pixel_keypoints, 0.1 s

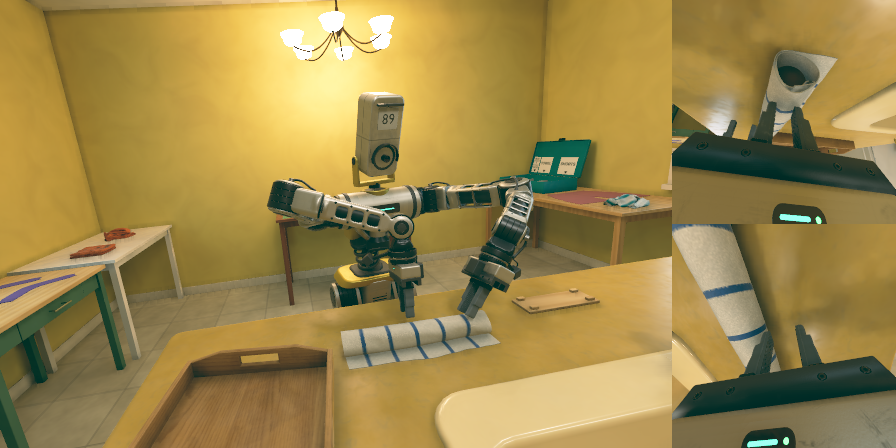R 176 211 800, 10 99 9, -10 -8 99, 32. L 306 199 753, -47 88 0, 19 9 -98, 22. Base. Camera 453, -9 -97 -22

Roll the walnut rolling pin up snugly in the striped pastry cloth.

R568561470577639470569627472 L658558470640633468629623469 B500500500
